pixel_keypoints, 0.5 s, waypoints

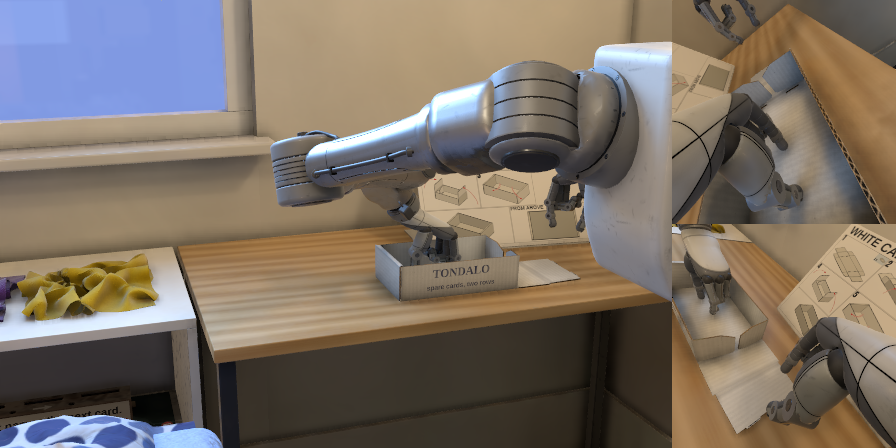R 471 -3 1614, -13 99 8, -75 -15 65, 25, tips 14 22 134, 16 80 136, 7 47 80, -11 44 71. L 199 104 1577, 2 96 27, -92 12 -37, 32, tips 13 -14 133, 17 -77 134, 7 -47 79, -11 -44 70. Base. Camera 1305, -1 -96 -27

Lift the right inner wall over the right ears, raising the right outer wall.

R749448519755535503735534511t500498500i500501500m500500500r500500500 L598501502586591502610584503t500499500i499489501m500500500r500500500 B500500500
